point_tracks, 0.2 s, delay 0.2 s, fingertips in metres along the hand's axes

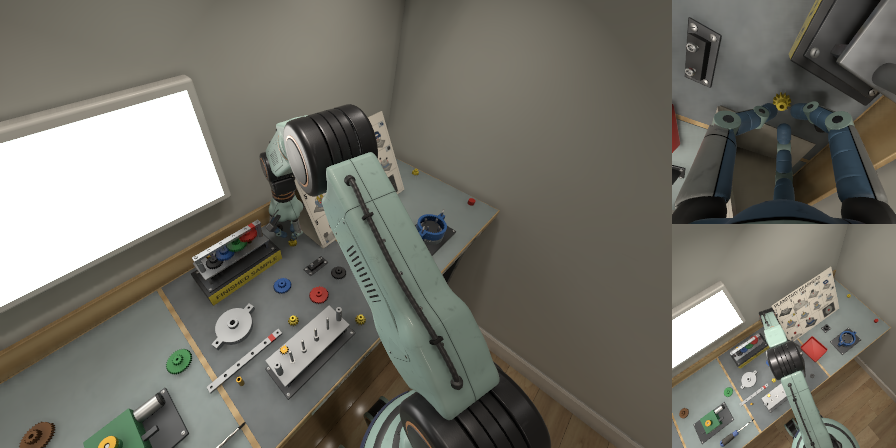R -141 27 892, 0 69 73, -68 -53 50, 19, tips 0 -18 147, 15 9 147, -15 9 146. Base. Head -43 46. Camera 715, 0 -69 -72
0: (284.2, 202.8, 0.805)
1: (293.0, 235.2, 0.882)
2: (285.3, 228.2, 0.902)
3 thumb: (0.000, -0.018, 0.147)
4 index: (0.015, 0.009, 0.147)
5 middle: (-0.015, 0.009, 0.146)
base: (0.000, 0.000, 0.000)
head: (-0.759, 0.803)

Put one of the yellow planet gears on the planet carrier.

0: (285.9, 207.0, 0.815)
1: (294.4, 238.7, 0.892)
2: (286.8, 231.6, 0.912)
5 middle: (-0.016, 0.009, 0.146)
head: (-0.757, 0.803)
